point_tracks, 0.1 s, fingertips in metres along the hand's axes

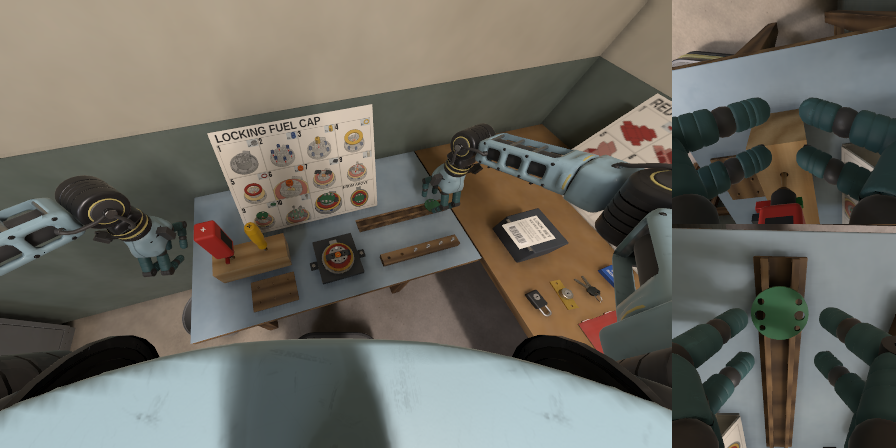R 307 -74 710, -1 50 86, 30 82 -48, 48, tips 19 -32 131, 19 32 131, -19 32 131, -19 -32 131. L -381 75 554, 0 50 87, -9 -86 50, 16, tips 19 16 109, 19 -16 109, -19 -16 109, -19 16 109. Base. Head 0 60. Camera 633, 0 -50 -87
0: (451.5, 172.0, 0.607)
1: (428.7, 190.6, 0.727)
2: (439.9, 207.7, 0.694)
3 thumb: (0.019, -0.032, 0.131)
4 index: (0.019, 0.032, 0.131)
5 middle: (-0.019, 0.032, 0.131)
6 ring: (-0.019, -0.032, 0.131)
10: (140.7, 230.9, 0.450)
11: (179.1, 247.3, 0.563)
12: (175.3, 261.2, 0.545)
13 thumb: (0.019, 0.016, 0.109)
14 index: (0.019, -0.016, 0.109)
15 middle: (-0.019, -0.016, 0.109)
16 ring: (-0.019, 0.016, 0.109)
base: (0.000, 0.000, 0.000)
head: (-0.001, 1.046)

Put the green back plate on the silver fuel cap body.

0: (451.0, 174.7, 0.618)
1: (429.1, 192.3, 0.738)
2: (439.6, 209.4, 0.706)
6 ring: (-0.019, -0.031, 0.131)
10: (140.5, 231.0, 0.450)
11: (178.9, 247.5, 0.563)
12: (175.2, 261.2, 0.545)
16 ring: (-0.019, 0.017, 0.109)
